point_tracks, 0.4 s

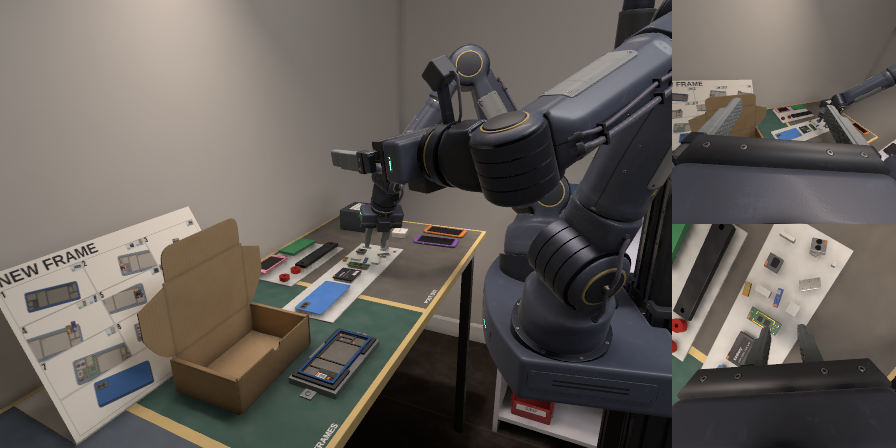R 111 51 1276, -10 75 65, 99 0 15, 35. L 56 -102 609, -48 -19 86, 86 -29 42, 110. Camera 549, -4 -95 -32
0: (381.5, 208.2, 1.197)
1: (364.8, 241.3, 1.272)
2: (383.9, 241.1, 1.280)
10: (437.4, 152.2, 0.507)
11: (415.1, 137.0, 0.637)
12: (335.3, 158.1, 0.582)

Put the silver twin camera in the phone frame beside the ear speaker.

0: (385.6, 201.8, 1.305)
1: (372.1, 233.4, 1.380)
2: (390.2, 234.8, 1.378)
10: (437.4, 152.2, 0.507)
11: (415.1, 137.0, 0.637)
12: (335.3, 158.0, 0.582)
